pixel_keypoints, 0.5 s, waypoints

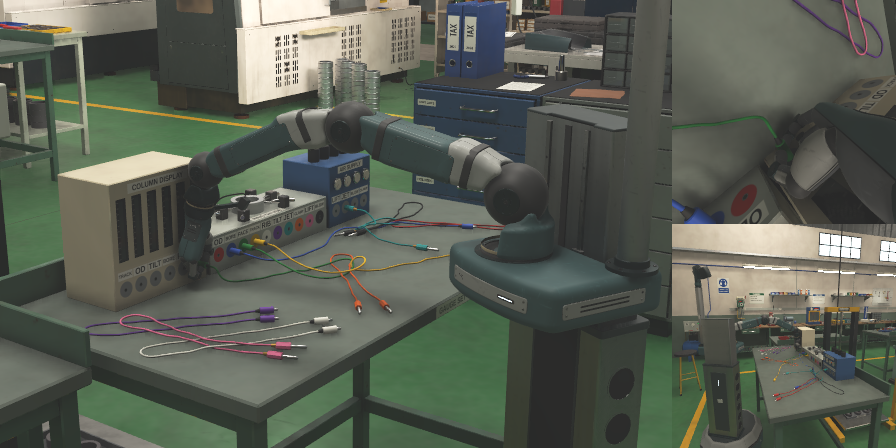R -292 93 2287, 6 55 84, -43 77 -47, 0, tips 20 36 104, 21 58 107, 6 45 63. Base. Camera 767, 0 -96 -28

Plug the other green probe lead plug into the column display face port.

R357518499370554501363572498t498491502i496509500m500498507 B500500500
